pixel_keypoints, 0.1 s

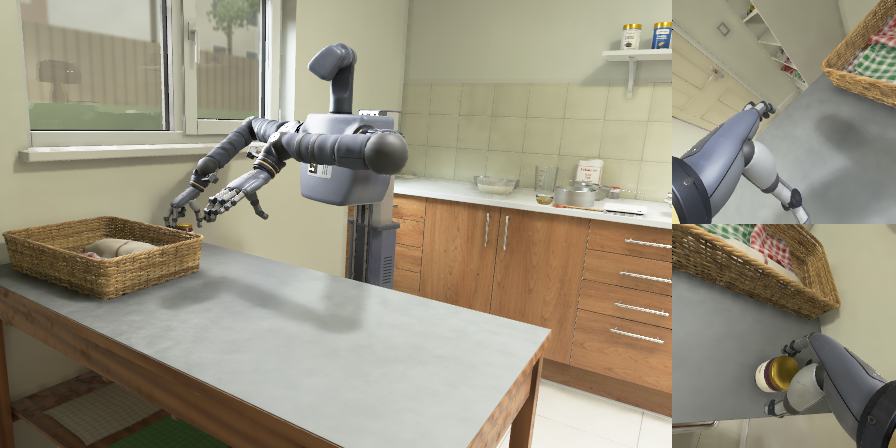R -526 9 1781, 3 97 25, -83 16 -53, 82, tips 15 -1 124, 23 95 127, 6 96 125, -10 40 66, -21 39 60. L -241 -4 1241, -11 98 14, 72 -3 70, 96, tips 15 36 106, 21 -130 107, 4 -130 108, -13 -131 104, -30 -124 84. Base. Camera 463, 4 -98 -21

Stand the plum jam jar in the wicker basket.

R346457501363504500337510503t500502500i500504498m500499500r499500500l501500500 Lt500500500i500500500m500500500r500500500l500499498 B500500500
